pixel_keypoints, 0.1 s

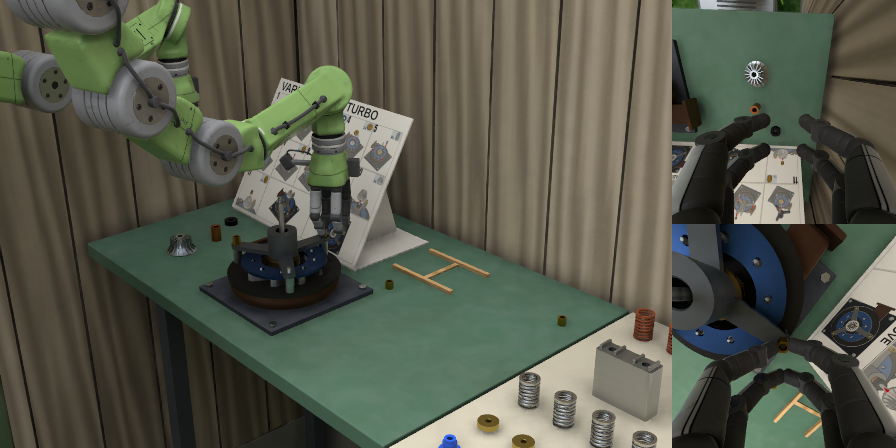R -7 7 1683, 3 91 40, 24 -40 89, 6, tips 16 -12 146, 18 11 146, -18 4 144, -18 -5 143. L -308 -152 1859, 3 92 40, -64 -29 71, 29, tips 19 23 147, 18 -22 147, -18 -23 146, -18 23 147. Base. Camera 773, -3 -92 -40

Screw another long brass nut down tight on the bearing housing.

R493410497492507499498501495t503533478i499454464m500461468r500538469 L340297500340381499351388501i500500500m500500500r500500500
